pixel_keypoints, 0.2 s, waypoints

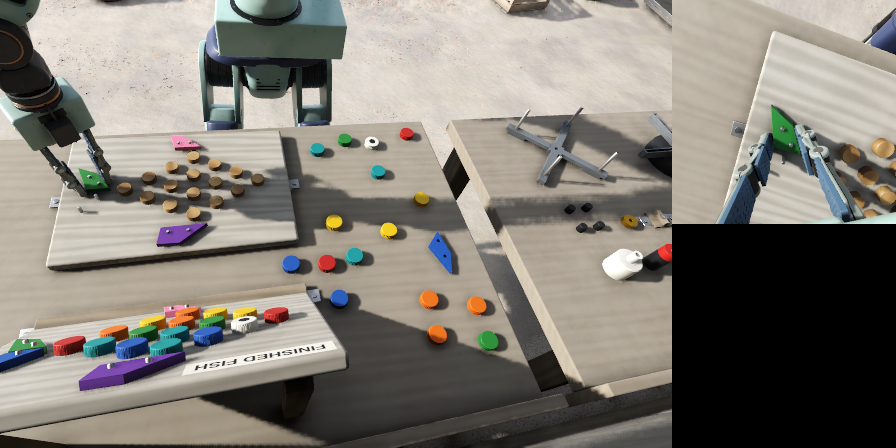R -452 -83 705, -12 55 83, 70 -54 46, 35. Base. Camera 639, 13 -54 -83

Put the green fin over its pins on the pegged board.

R222353488237439488270415492 B500500500
